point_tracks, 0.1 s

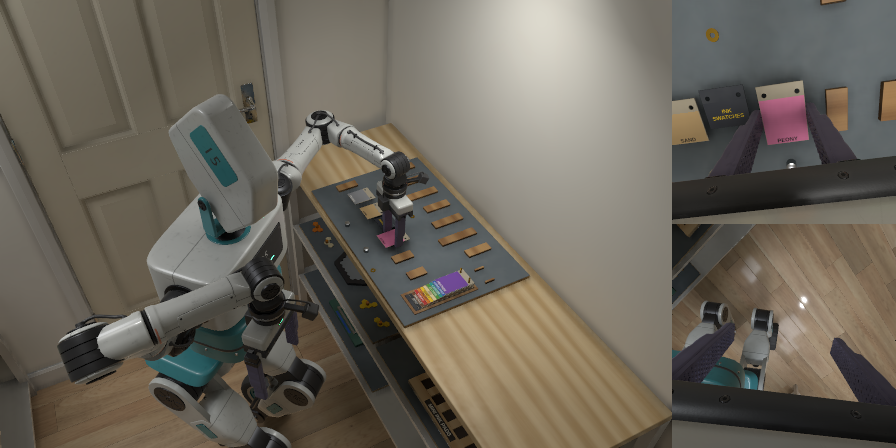R -119 286 1259, 4 73 68, -39 63 -67, 128. L 168 34 1829, 4 73 68, 43 60 -67, 57. Base. Camera 1308, -3 -73 -68
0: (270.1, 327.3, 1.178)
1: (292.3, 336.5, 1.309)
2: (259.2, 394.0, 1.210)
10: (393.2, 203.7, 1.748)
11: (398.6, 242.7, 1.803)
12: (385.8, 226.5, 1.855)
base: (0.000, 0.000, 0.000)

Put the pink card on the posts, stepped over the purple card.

0: (270.1, 327.4, 1.178)
1: (292.4, 336.5, 1.309)
2: (259.2, 394.0, 1.210)
10: (398.6, 199.9, 1.715)
11: (403.4, 239.1, 1.772)
12: (391.2, 224.0, 1.820)
